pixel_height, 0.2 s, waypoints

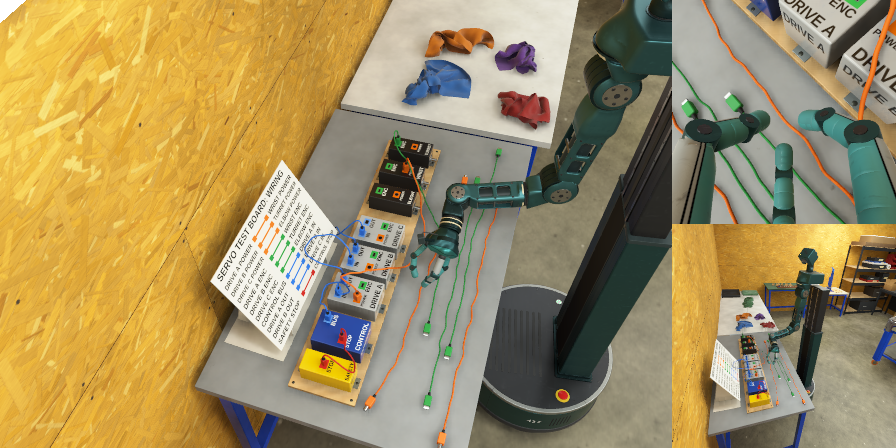R 173 1470 968, -44 78 -44, -6 47 88, 32, tips 0 -24 153, 21 12 152, -21 12 152. Base. Camera 1556, -4 78 62, 100 5 0

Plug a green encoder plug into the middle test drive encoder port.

R422279085498502498499t500500500i500500500m499500500
